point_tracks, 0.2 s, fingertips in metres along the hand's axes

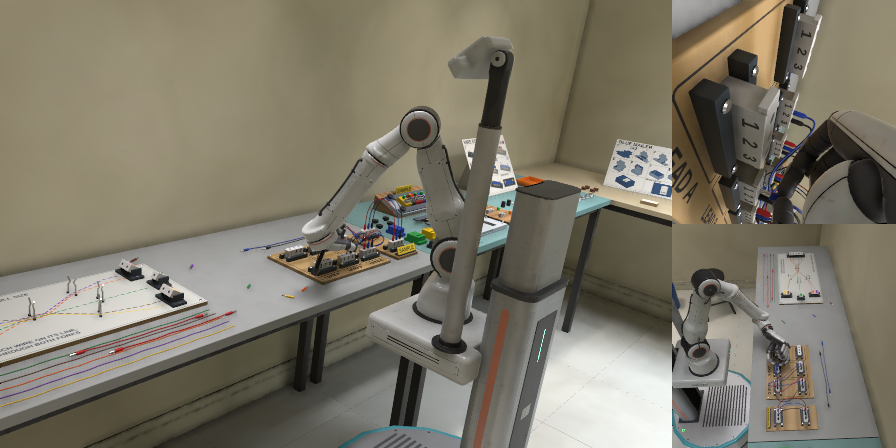R 46 69 2123, 70 25 67, -60 -31 74, 0, tips 25 54 154, 27 76 157, 9 64 88, -14 61 79, -31 59 72. Base. Camera 785, 12 -94 -31
0: (322.8, 235.7, 2.043)
1: (351.0, 245.4, 2.116)
2: (347.2, 243.4, 2.131)
3 thumb: (0.025, 0.054, 0.154)
4 index: (0.027, 0.076, 0.157)
5 middle: (0.009, 0.064, 0.088)
6 ring: (-0.014, 0.061, 0.079)
7 little: (-0.031, 0.059, 0.072)
base: (0.000, 0.000, 0.000)

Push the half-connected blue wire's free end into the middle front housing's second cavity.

0: (322.8, 235.7, 2.043)
1: (351.0, 245.5, 2.116)
2: (347.2, 243.4, 2.131)
3 thumb: (0.026, 0.061, 0.151)
4 index: (0.028, 0.070, 0.154)
